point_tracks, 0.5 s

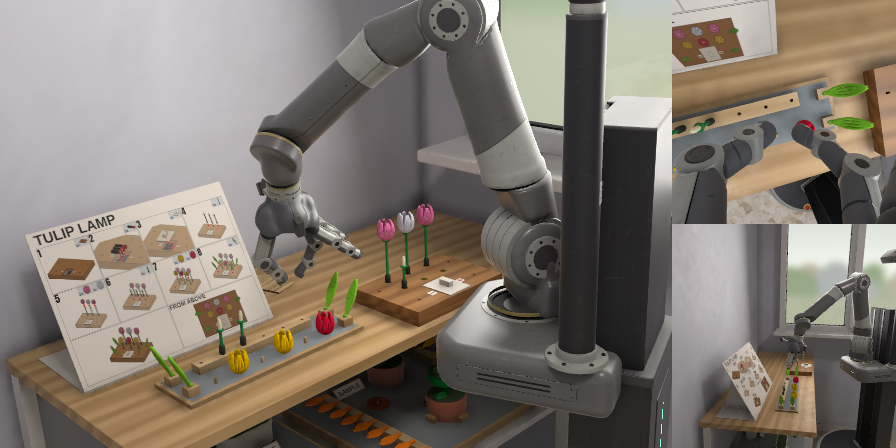R -85 87 1766, 4 81 59, 88 -30 36, 15, tips 0 -20 176, 30 124 157, 0 18 178, -30 125 157. Base. Camera 1608, -6 -94 -33
0: (285.3, 217.6, 1.695)
1: (281.2, 272.4, 1.760)
2: (298.1, 266.4, 1.772)
3: (0.000, -0.020, 0.176)
4: (0.030, 0.124, 0.157)
5: (0.000, 0.018, 0.178)
6: (-0.030, 0.125, 0.157)
base: (0.000, 0.000, 0.000)

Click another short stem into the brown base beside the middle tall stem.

0: (227.8, 235.2, 1.631)
1: (224.8, 290.7, 1.697)
2: (243.0, 284.4, 1.710)
3: (0.000, -0.021, 0.176)
